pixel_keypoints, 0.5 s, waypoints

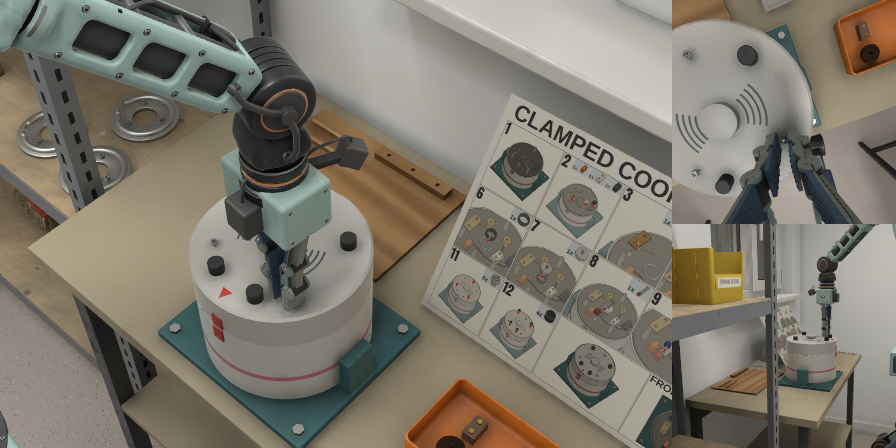R -53 67 1050, 2 65 76, 66 56 -50, 11. Base. Camera 1754, -2 -66 -75

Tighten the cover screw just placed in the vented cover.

R442477497437575498461602497 B500500500
